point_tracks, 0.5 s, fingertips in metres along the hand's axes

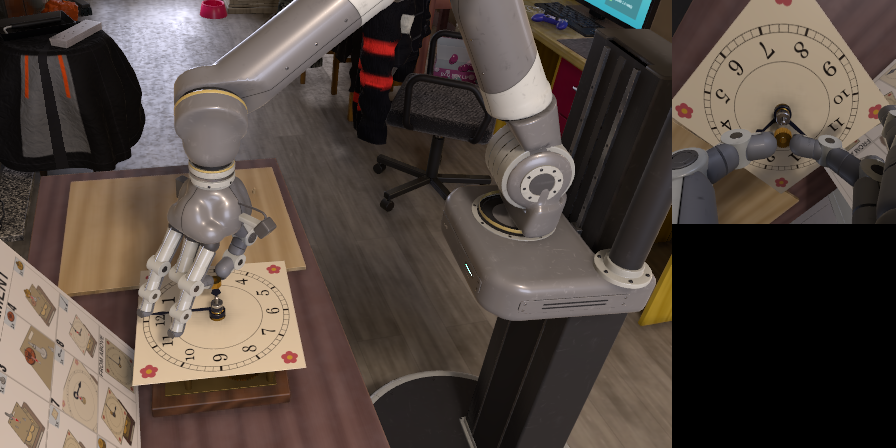R -180 83 937, -9 82 57, -58 42 -70, 12, tips 0 -19 158, 30 103 172, 0 16 160, -30 103 172. Base. Camera 1640, 7 -80 -59
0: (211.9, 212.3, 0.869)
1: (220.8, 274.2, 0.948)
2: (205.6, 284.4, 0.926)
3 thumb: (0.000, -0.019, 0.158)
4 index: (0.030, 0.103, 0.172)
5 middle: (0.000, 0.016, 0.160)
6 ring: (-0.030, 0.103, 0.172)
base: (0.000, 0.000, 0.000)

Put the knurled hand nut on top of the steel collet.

0: (212.8, 215.7, 0.870)
1: (218.7, 279.2, 0.945)
2: (209.1, 285.8, 0.931)
3 thumb: (0.000, -0.017, 0.157)
5 middle: (0.000, 0.013, 0.158)
